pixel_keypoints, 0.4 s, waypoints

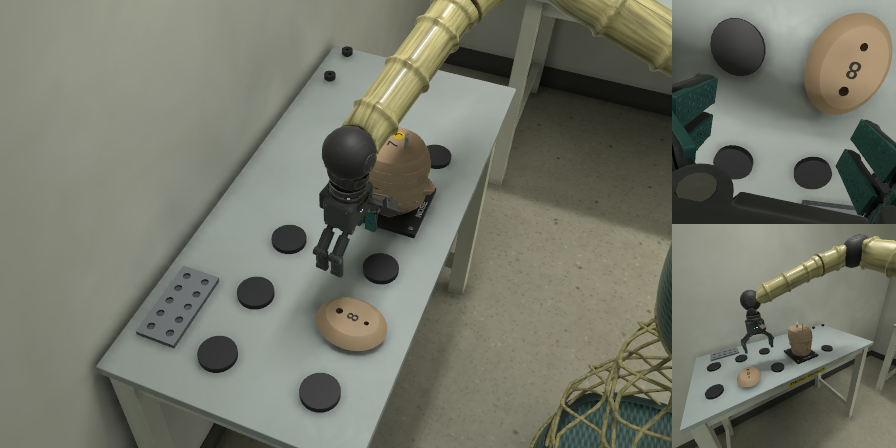R 20 43 1342, 0 67 74, -50 64 -58, 112. Base. Camera 1932, 0 -68 -73

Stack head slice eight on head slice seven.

R494556512511583511476658510 B500500500
